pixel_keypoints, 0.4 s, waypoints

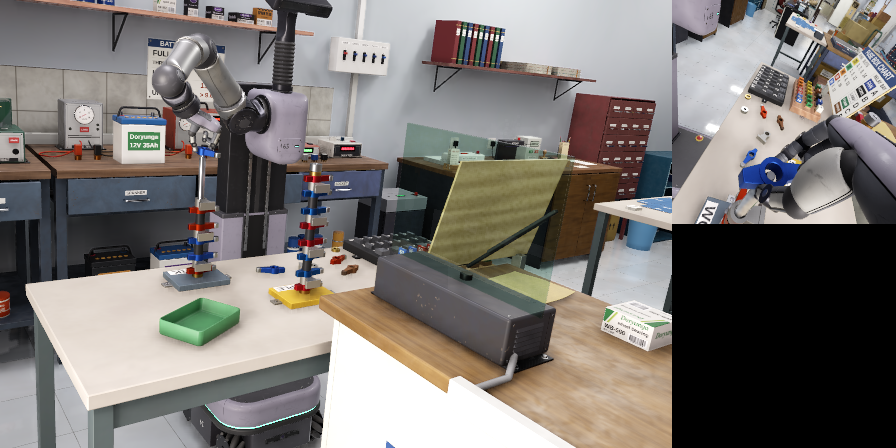R -321 -184 1488, -22 79 57, 94 0 35, 14, tips 12 19 104, 13 54 105, 6 38 53, -8 36 47. Base. Camera 586, 10 -96 -26

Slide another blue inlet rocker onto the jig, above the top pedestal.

R382350517365414508372413510t501515496i502486495m500500500r500500500
